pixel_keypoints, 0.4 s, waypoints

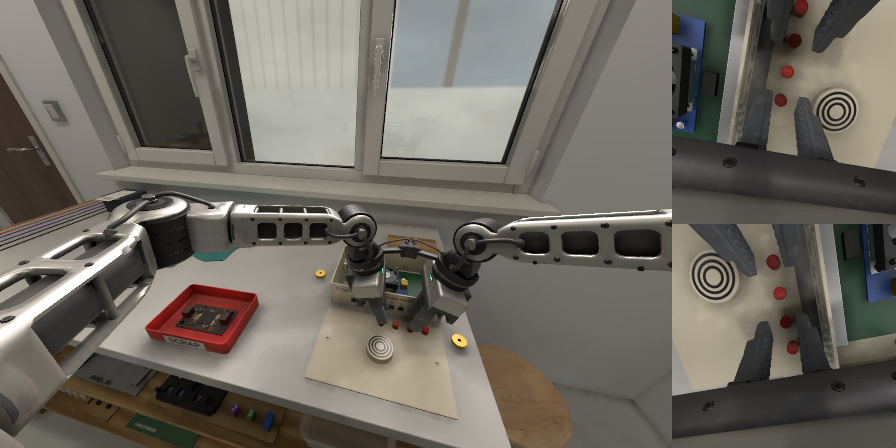R 161 191 455, -30 80 52, 24 -46 85, 24. L 96 183 468, 30 87 39, -23 47 -85, 23. Base. Camera 428, 0 -88 -48

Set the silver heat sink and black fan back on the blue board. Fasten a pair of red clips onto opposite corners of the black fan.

R607593530576663527575636525 L529574530542652528543627526 B500500500
